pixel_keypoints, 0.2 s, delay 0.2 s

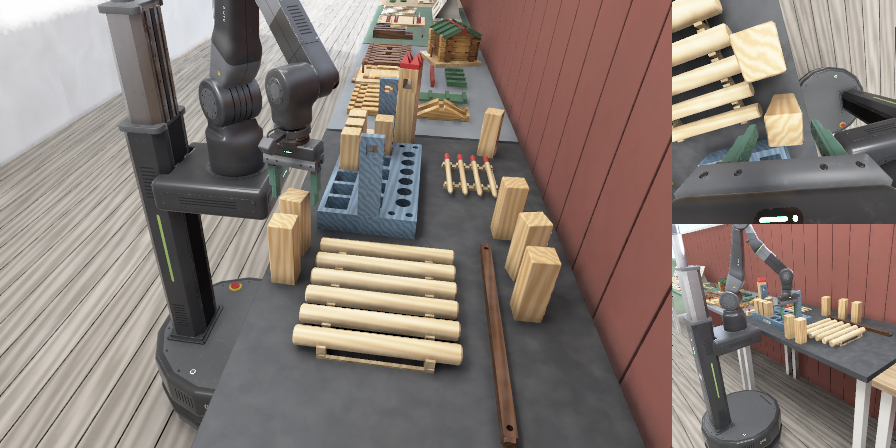R -84 -60 977, -1 83 56, -94 -20 29, 76. Base. Camera 1454, 1 -83 -56

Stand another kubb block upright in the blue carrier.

R457384509480470509439458508 B500500500
